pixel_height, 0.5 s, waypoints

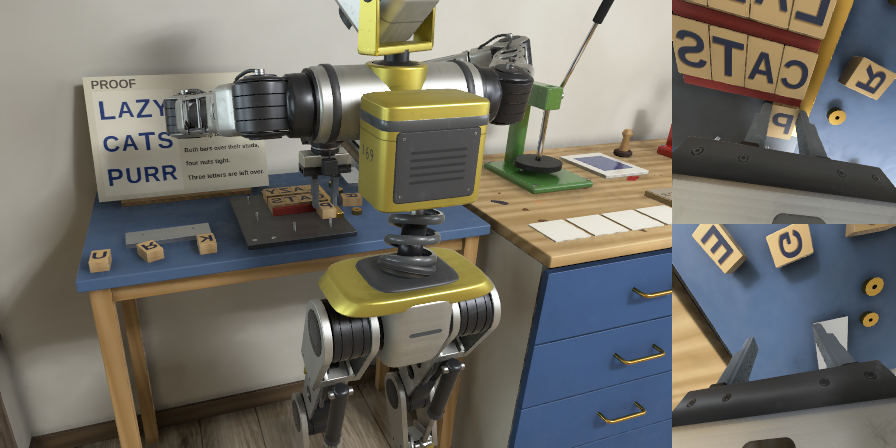R 145 413 1362, 0 100 0, -97 0 -24, 74. L -21 450 1138, 0 100 0, 95 0 32, 33. Base. Camera 490, 1 41 91, 100 -1 0

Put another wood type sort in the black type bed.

R387158077 L324197049500500500515 B500500500
